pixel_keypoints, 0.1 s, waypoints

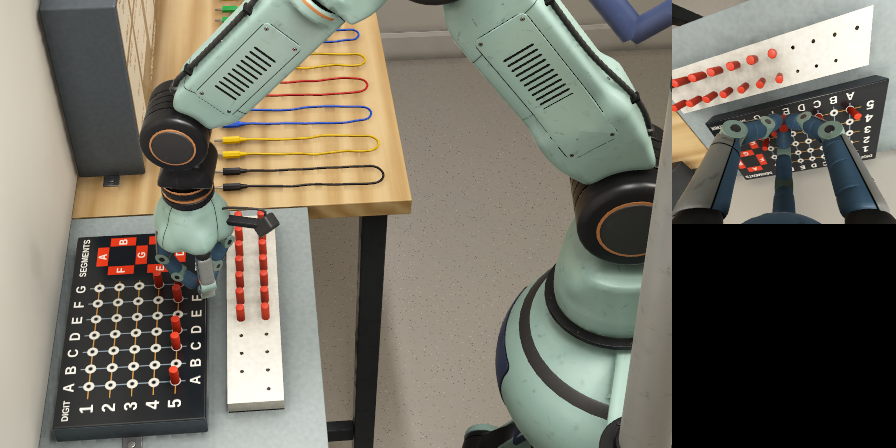R -167 70 1244, 1 70 72, -65 55 -53, 5, tips 0 -10 146, 9 5 146, -10 6 146. Base. Camera 1036, 1 -70 -72

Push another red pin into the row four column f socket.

R325478513342571512331584514t500511494i484491490m515491490 B499500500
